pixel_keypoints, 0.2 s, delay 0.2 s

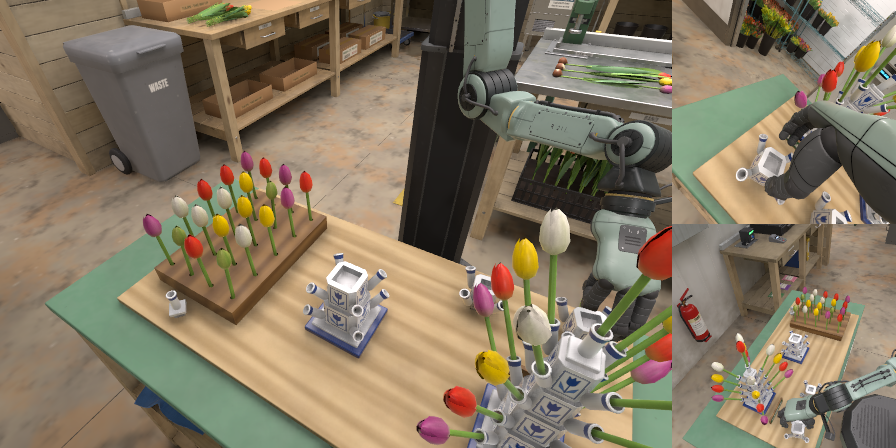R 441 141 608, 2 75 66, -30 63 -71, 68, tips 19 13 149, 31 100 150, 8 100 150, -13 49 80. Camera 1431, -2 -76 -66

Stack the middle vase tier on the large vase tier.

R798558513755602508766661514t500502500i500498500m500498500r500500500
